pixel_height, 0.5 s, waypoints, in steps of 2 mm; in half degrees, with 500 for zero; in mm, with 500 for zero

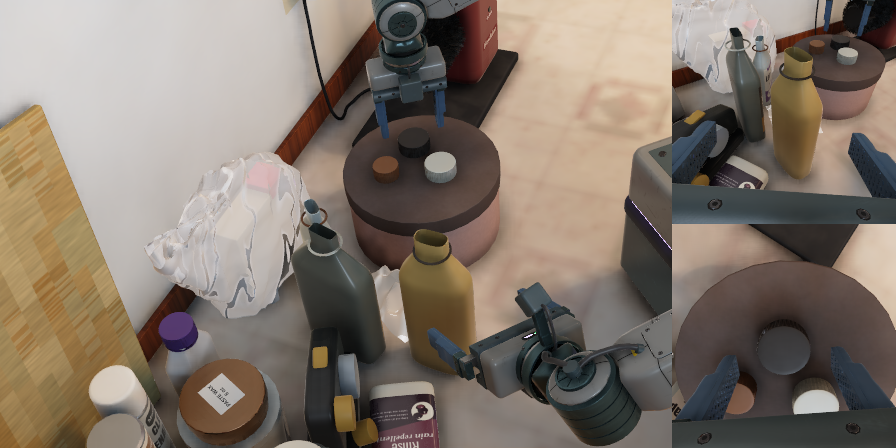R -20 928 1091, 0 100 0, 99 0 14, 76. L 42 850 641, -42 41 81, 90 7 43, 110. Camera 1110, -11 72 69, 99 15 0

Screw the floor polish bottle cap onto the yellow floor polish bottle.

R412139073 L482319130
